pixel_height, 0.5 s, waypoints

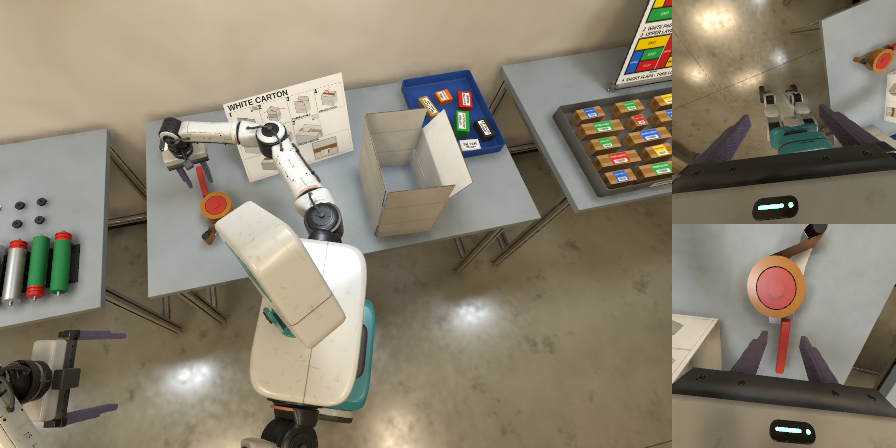R -462 1170 708, 2 100 -5, -94 0 -33, 60. L -455 868 64, 26 95 16, -3 -16 99, 128. Base. Camera 1264, 1 91 42, 100 -1 0

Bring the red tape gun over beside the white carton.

R205191018501497500500 L112370396
